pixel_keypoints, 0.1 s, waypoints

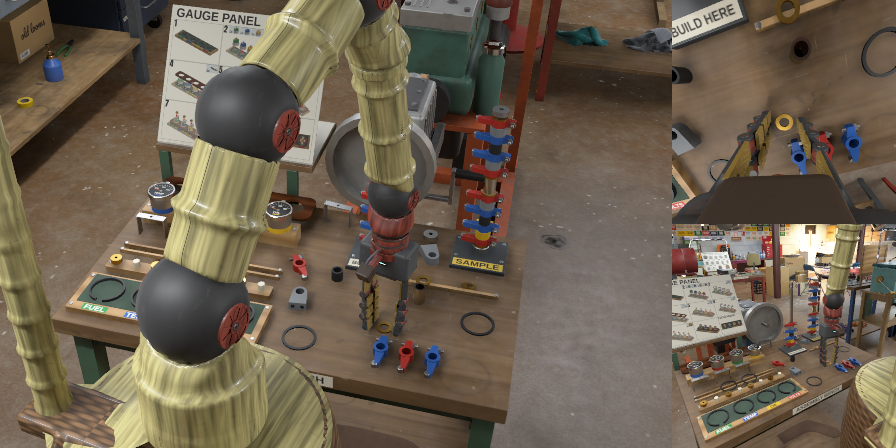R 87 174 1477, -1 81 59, 87 30 -39, 41. Camera 1806, 2 -81 -59

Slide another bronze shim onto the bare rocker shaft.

R550567501532634501562651501
